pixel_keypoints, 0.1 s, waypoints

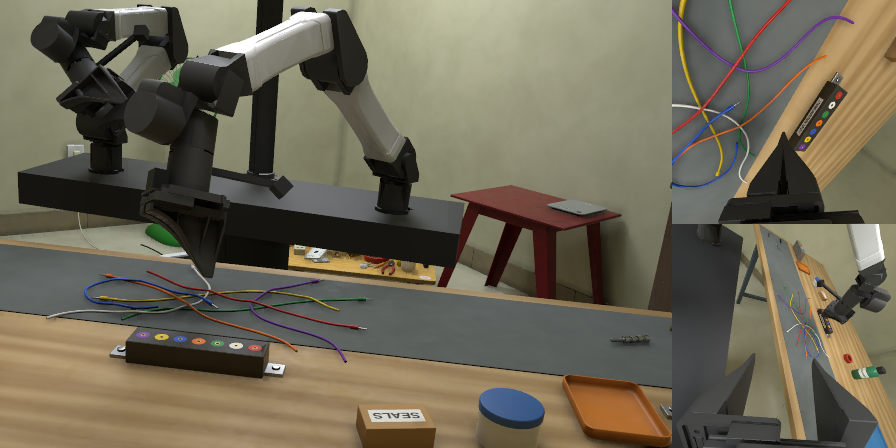R -358 -208 1250, 56 73 -38, -30 -25 -92, 75. L -164 58 907, -9 98 -19, 53 -11 -84, 0. Camera 396, 9 -96 -28

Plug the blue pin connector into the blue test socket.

L385432500376565500370566500
